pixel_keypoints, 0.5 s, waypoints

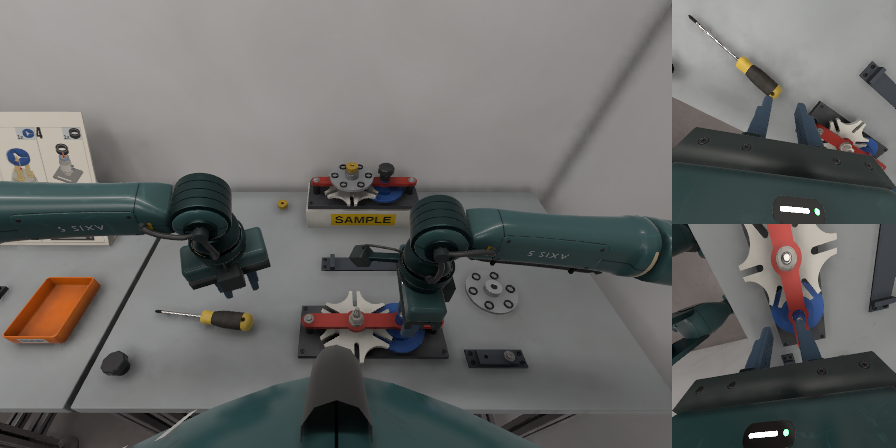R 114 152 494, -1 70 71, 4 -71 70, 33. L -160 105 514, -4 59 80, 93 -26 24, 32. Base. Head 0 46. Camera 564, 0 -70 -72

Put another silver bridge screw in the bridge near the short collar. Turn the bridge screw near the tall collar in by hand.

R673601505658680512629644495 L462552525481606507454628496 B500500500 E500500
